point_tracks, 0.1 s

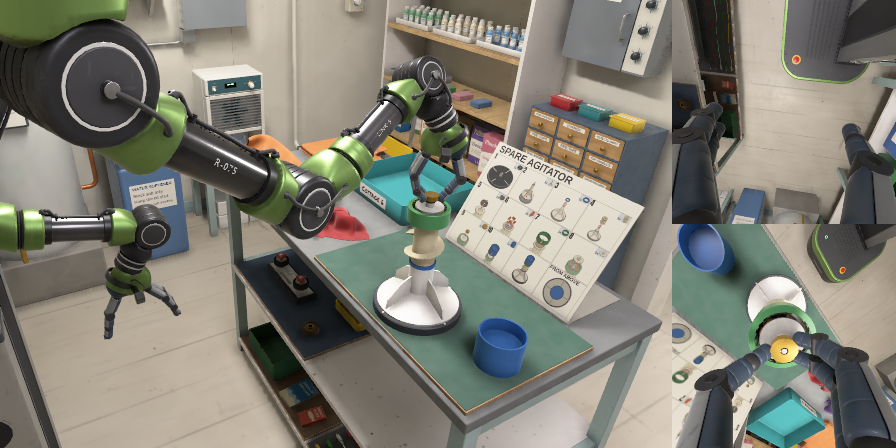R 194 -61 1088, -12 86 50, -99 -13 -1, 20, tips 0 -21 145, 12 18 147, -12 16 146. L -434 214 1203, 6 84 54, -86 32 -40, 126, tips 0 75 145, 12 -74 147, -12 -74 147. Base. Camera 1645, 3 -87 -50
0: (443.8, 137.0, 1.028)
1: (440.9, 193.9, 1.088)
2: (421.1, 191.4, 1.088)
3: (0.000, -0.021, 0.145)
4: (0.012, 0.018, 0.147)
5: (-0.012, 0.016, 0.146)
10: (126.9, 276.9, 1.138)
11: (107.6, 331.8, 1.174)
12: (173.2, 306.5, 1.232)
13: (0.000, 0.075, 0.145)
14: (0.012, -0.074, 0.147)
15: (-0.012, -0.074, 0.147)
base: (0.000, 0.000, 0.000)

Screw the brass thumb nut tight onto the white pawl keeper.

0: (443.2, 137.5, 1.021)
1: (436.8, 194.8, 1.080)
2: (426.3, 190.0, 1.093)
3: (0.000, -0.015, 0.143)
4: (0.012, 0.011, 0.145)
5: (-0.012, 0.011, 0.145)
